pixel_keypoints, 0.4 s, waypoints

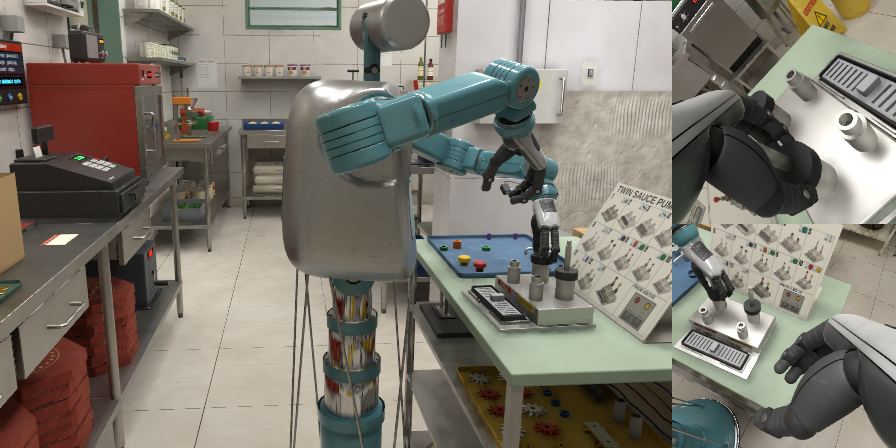R 302 -63 1109, -36 71 61, 93 29 21, 40, tips 15 19 125, 21 74 125, 4 74 125. L 500 77 1473, 1 97 26, -3 -26 97, 42, tips 18 -17 124, 23 -75 126, 5 -74 125. Base. Camera 529, 0 -97 -23

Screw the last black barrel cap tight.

R700370500650441501677454499t500500500i500499500m500500499 L708474500698539502710553498t499503500i501498500m500497500 B500500500
